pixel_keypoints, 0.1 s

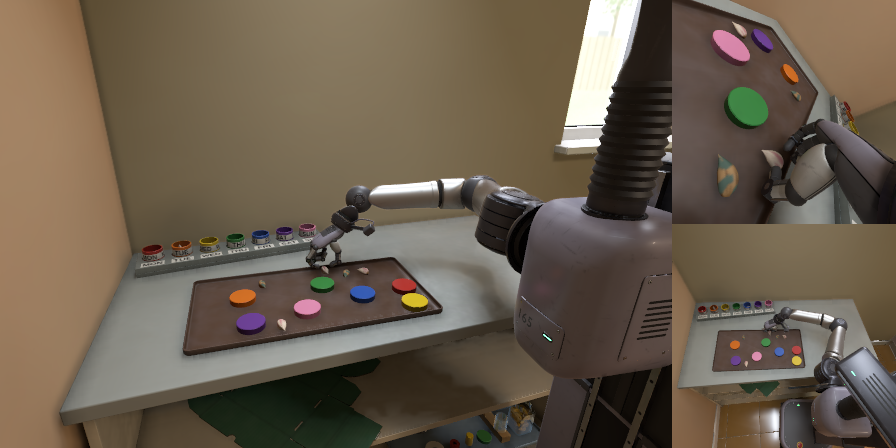R -30 115 973, 0 94 35, -96 10 -26, 15, tips 14 20 90, 14 59 91, 5 36 62, -8 34 55. Base. Camera 461, 0 -94 -35

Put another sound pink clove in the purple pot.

R487506505494569504481571504t500500500i500499500m500500499r500500500 B500500500
